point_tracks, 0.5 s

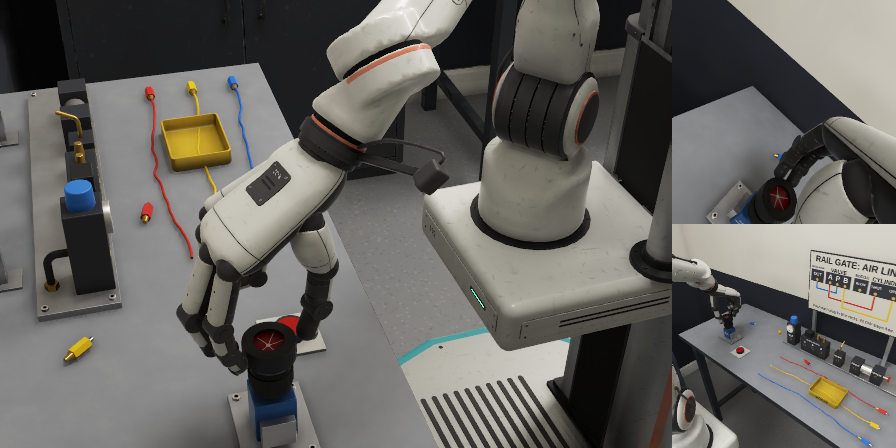R -65 111 968, 0 82 58, -89 26 -37, 58, tips 21 27 177, 33 106 178, 9 106 178, -14 57 94, -30 55 84. Camera 786, 0 -81 -59
0: (263.1, 236.8, 0.899)
1: (304.5, 323.3, 0.982)
2: (232.0, 347.6, 0.953)
3: (0.021, 0.027, 0.177)
4: (0.033, 0.106, 0.178)
5: (0.009, 0.106, 0.178)
6: (-0.014, 0.057, 0.094)
7: (-0.030, 0.055, 0.084)

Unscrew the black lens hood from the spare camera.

0: (263.4, 237.9, 0.897)
1: (305.4, 345.3, 0.956)
2: (231.8, 327.5, 0.977)
3: (0.021, 0.026, 0.177)
5: (0.009, 0.107, 0.178)
6: (-0.014, 0.057, 0.093)
7: (-0.029, 0.055, 0.084)
